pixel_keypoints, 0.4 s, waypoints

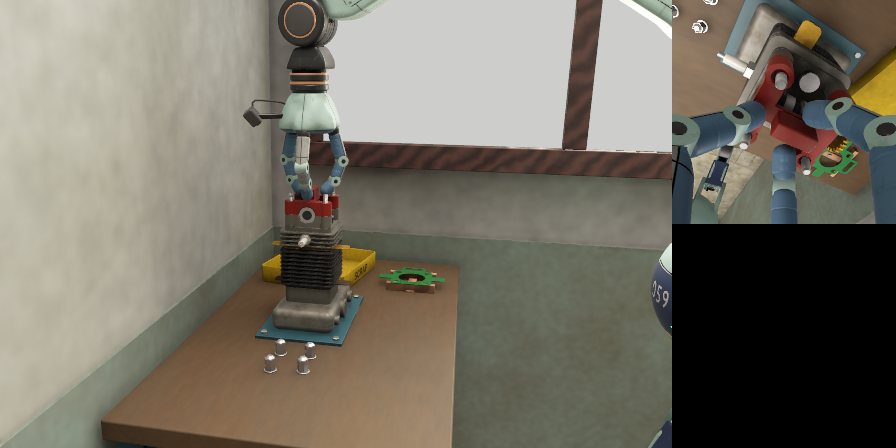R -40 -57 970, 0 97 25, 20 -25 95, 30, tips 0 -23 146, 20 12 147, -20 12 146. Base. Camera 411, 1 -97 -25

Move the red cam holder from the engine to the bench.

R473331500471449507477441493t500507500i493496500m507497500 B500500500
